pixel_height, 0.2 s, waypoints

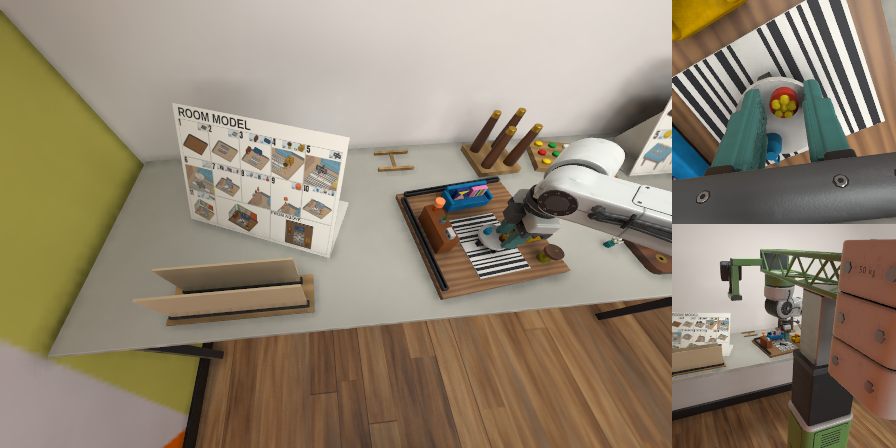R 414 489 277, 7 100 0, -9 0 -100, 31. Base. Head -3 57. Camera 561, 0 84 54, 100 0 0

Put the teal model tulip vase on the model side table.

R507235075500499500500 B500500500 E499500
